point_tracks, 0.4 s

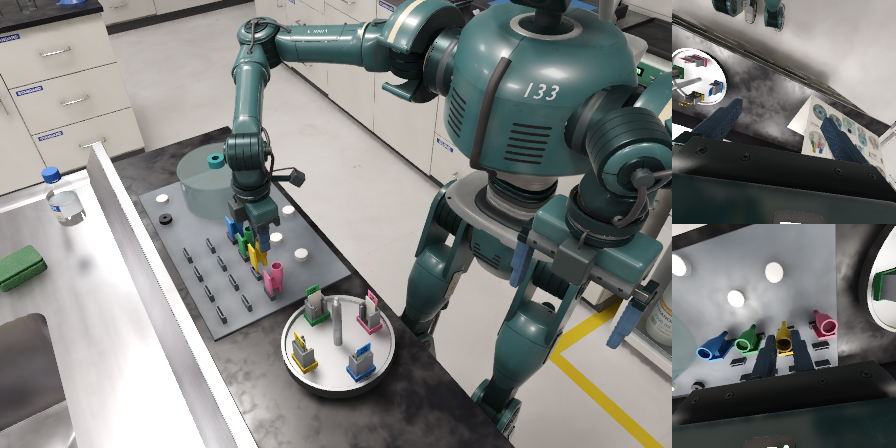R -146 33 1012, 2 74 67, 52 56 -64, 21. L 261 91 590, 3 74 67, 68 48 -55, 110. Base. Camera 797, -3 -74 -67
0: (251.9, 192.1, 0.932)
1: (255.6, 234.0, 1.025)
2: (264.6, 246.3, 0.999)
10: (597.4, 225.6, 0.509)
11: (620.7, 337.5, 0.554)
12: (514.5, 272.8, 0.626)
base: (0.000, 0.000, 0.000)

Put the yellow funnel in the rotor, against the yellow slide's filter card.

0: (253.1, 169.5, 0.869)
1: (259.3, 219.5, 0.956)
2: (264.1, 225.6, 0.943)
10: (597.5, 225.6, 0.509)
11: (620.8, 337.4, 0.554)
12: (514.6, 272.8, 0.626)
